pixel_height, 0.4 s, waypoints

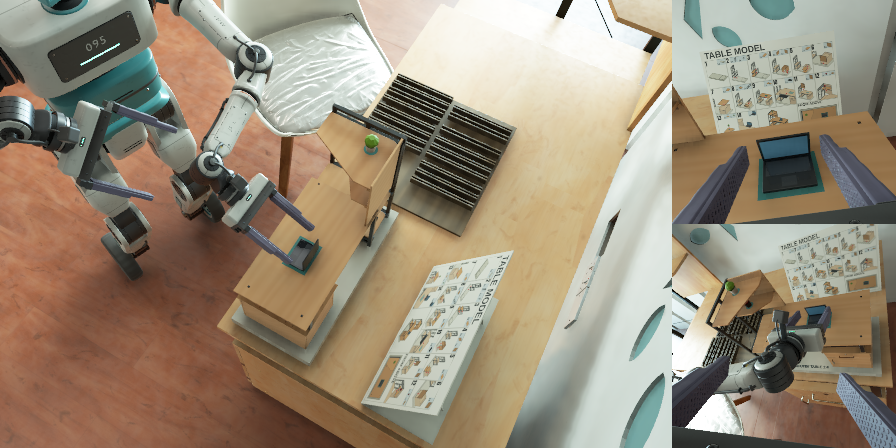R -315 954 640, 73 66 14, -34 54 -77, 128. L -48 1185 586, 75 50 -42, -49 1 -87, 84. Base. Camera 1457, 3 88 47, 100 -3 0

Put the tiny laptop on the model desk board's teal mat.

R156161503 L274222307500500500500 B500500500
